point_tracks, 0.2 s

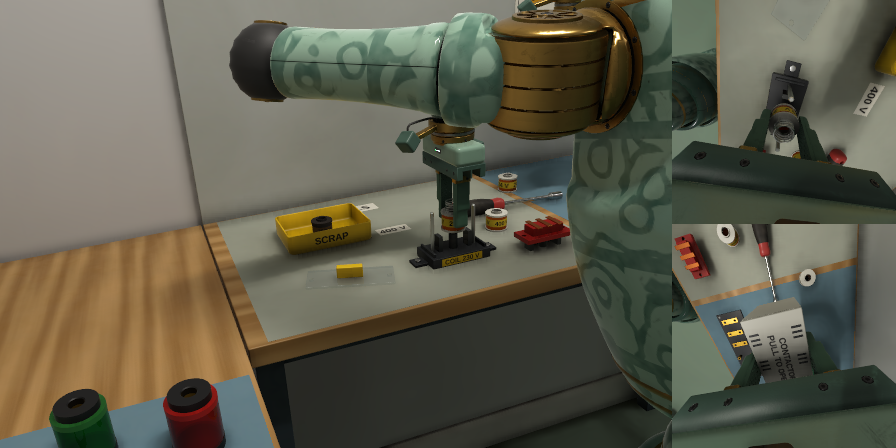R 424 -261 1097, 7 93 36, -32 -32 89, 54. L 182 -15 936, 8 93 37, -32 -33 89, 37. Base. Camera 1220, -8 -92 -37
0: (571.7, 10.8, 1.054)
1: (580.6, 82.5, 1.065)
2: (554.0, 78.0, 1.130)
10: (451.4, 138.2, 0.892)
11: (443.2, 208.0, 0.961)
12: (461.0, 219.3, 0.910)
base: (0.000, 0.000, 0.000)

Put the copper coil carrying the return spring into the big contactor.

0: (571.8, 10.6, 1.054)
1: (578.8, 82.0, 1.069)
2: (555.9, 78.1, 1.126)
10: (451.4, 138.6, 0.891)
11: (443.9, 208.9, 0.958)
12: (460.1, 219.3, 0.912)
